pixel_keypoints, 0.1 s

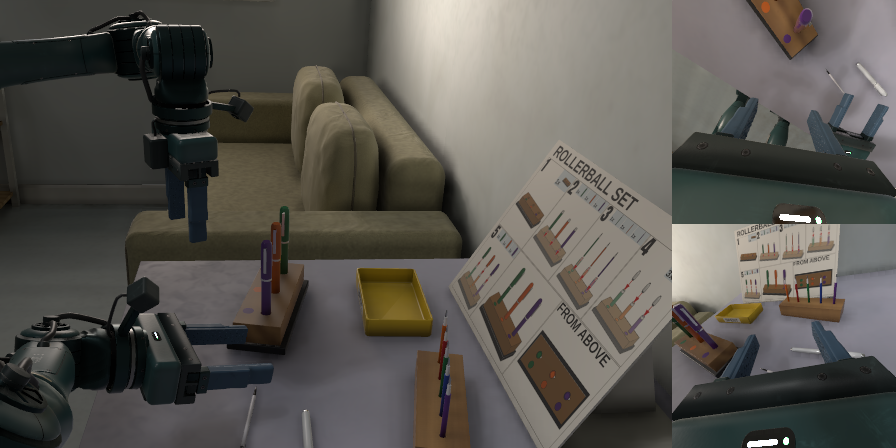R -99 145 771, 87 6 49, 44 36 -82, 74. L -189 -5 869, -5 92 39, 50 36 -79, 70. Base. Camera 548, 5 -92 -39

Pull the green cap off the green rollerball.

R306660569400640541413673587 L367345535381488554360468514 B500500500
